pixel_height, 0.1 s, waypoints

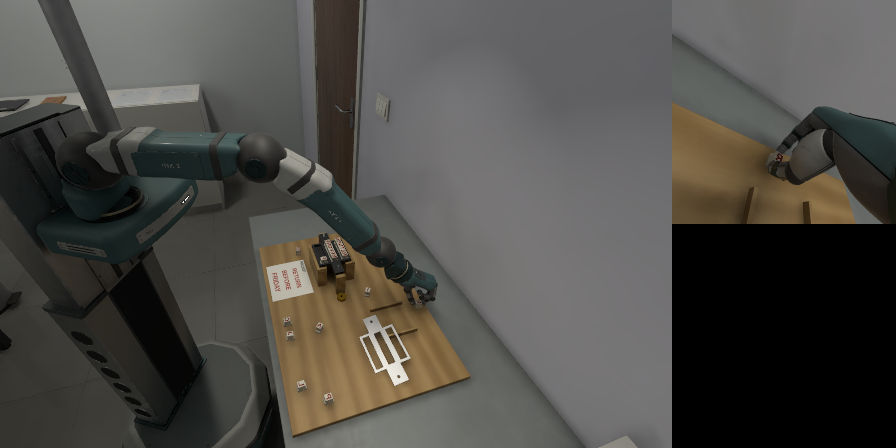R 240 732 598, 7 100 -1, 100 -7 -1, 7, tips 15 30 124, 15 61 126, 6 44 72. Base. Camera 773, 0 61 79, 100 -1 0

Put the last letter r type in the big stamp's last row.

R409292060499500500493t501503499i500497499m500500500 B500500501
